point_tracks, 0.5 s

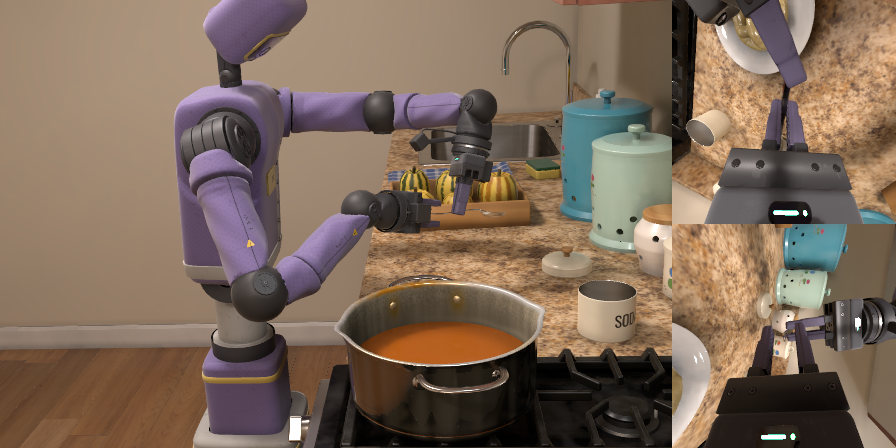R 167 -18 1441, 72 2 70, 6 -100 -3, 24. L 214 -28 1448, -19 98 0, -17 -3 98, 6. Camera 591, -7 -95 -31
0: (384.9, 210.3, 1.357)
1: (430.9, 225.2, 1.442)
2: (432.4, 199.7, 1.440)
10: (471.2, 139.2, 1.448)
11: (455.5, 206.8, 1.461)
12: (460.3, 207.0, 1.435)

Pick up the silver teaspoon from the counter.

0: (385.3, 210.0, 1.357)
1: (431.7, 218.0, 1.441)
2: (432.4, 206.4, 1.441)
10: (471.3, 139.1, 1.449)
11: (455.8, 206.8, 1.460)
12: (460.2, 207.0, 1.437)
